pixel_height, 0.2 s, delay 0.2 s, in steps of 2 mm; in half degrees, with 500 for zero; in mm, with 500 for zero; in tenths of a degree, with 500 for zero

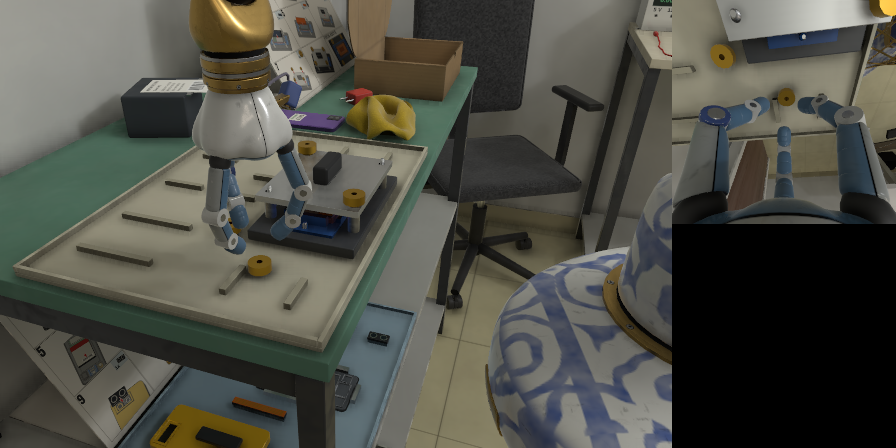R -88 285 479, 0 100 0, 57 0 -82, 38, tips 0 -27 146, 23 13 146, -23 14 146. Base. Camera 1208, 0 51 86, 100 1 0

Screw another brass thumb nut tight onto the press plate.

R252238455500498501501t500500500i500500500m500501500 B500500500
